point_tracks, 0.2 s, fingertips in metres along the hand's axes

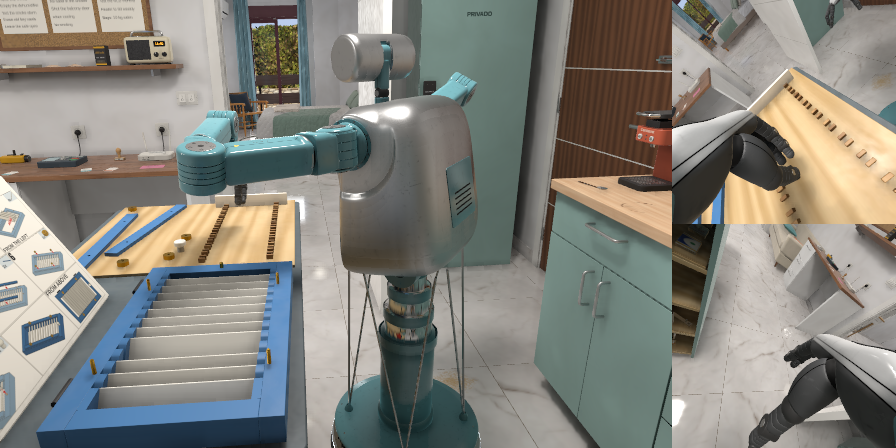R 200 -51 1785, 9 95 29, -84 -8 54, 96, tips 15 -12 123, 21 106 124, 4 106 125. L -262 -67 1306, 4 99 13, 6 13 -99, 13, tips 15 -33 125, 21 -60 125, 4 -61 125. Base. Camera 1340, -2 -94 -33
0: (386.5, 177.9, 1.750)
1: (402.5, 210.5, 1.754)
2: (374.7, 208.3, 1.816)
3 thumb: (0.015, -0.012, 0.123)
4 index: (0.021, 0.106, 0.124)
5 middle: (0.004, 0.106, 0.125)
10: (236.2, 154.2, 1.290)
11: (238.4, 198.9, 1.290)
12: (240.1, 198.0, 1.323)
13 thumb: (0.015, -0.033, 0.125)
14 index: (0.021, -0.060, 0.125)
15 middle: (0.004, -0.061, 0.125)
base: (0.000, 0.000, 0.000)

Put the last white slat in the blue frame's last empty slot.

0: (386.5, 177.9, 1.750)
1: (402.5, 210.5, 1.754)
2: (374.6, 208.3, 1.816)
10: (238.7, 150.1, 1.336)
11: (241.0, 193.4, 1.342)
12: (242.4, 192.0, 1.374)
13 thumb: (0.015, -0.032, 0.125)
